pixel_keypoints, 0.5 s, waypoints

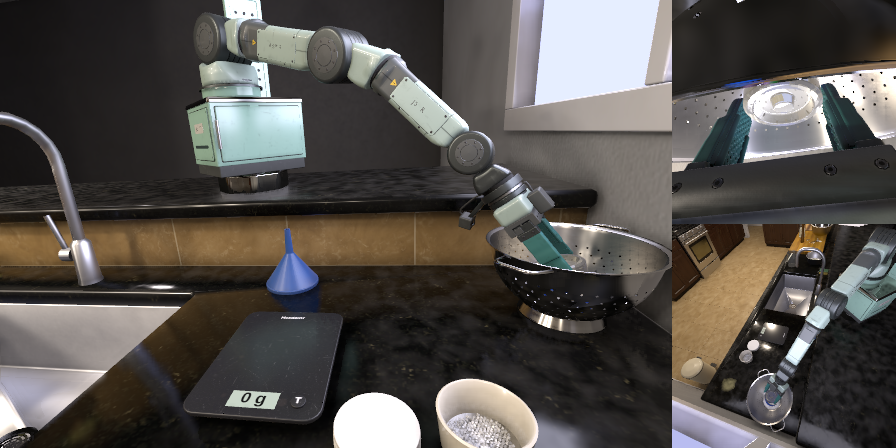R 362 58 527, 57 80 -16, 57 -26 78, 69. Camera 315, -6 -96 -27

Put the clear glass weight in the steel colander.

R671480508719582516721555501
